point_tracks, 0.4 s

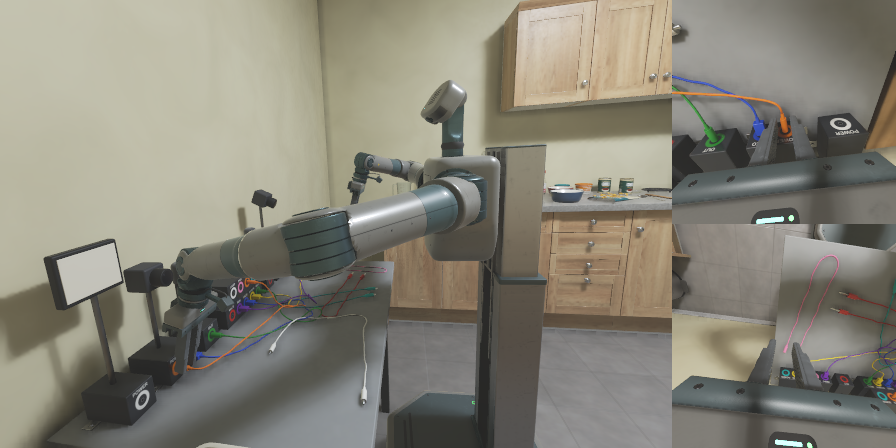R 69 -33 1498, -21 94 25, -22 21 -95, 30. L -354 327 766, -22 94 26, -20 22 -95, 23. Base. Camera 1301, -6 -98 -20
0: (356.0, 190.6, 1.468)
1: (351.0, 214.9, 1.522)
2: (349.1, 216.9, 1.474)
10: (190.1, 318.0, 0.734)
11: (178.5, 367.8, 0.745)
12: (190.5, 356.3, 0.786)
base: (0.000, 0.000, 0.000)

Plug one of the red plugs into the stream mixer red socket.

0: (331.6, 195.1, 1.388)
1: (331.8, 219.8, 1.452)
2: (323.7, 221.8, 1.417)
10: (202.5, 283.1, 0.706)
11: (190.4, 335.5, 0.717)
12: (202.0, 325.3, 0.758)
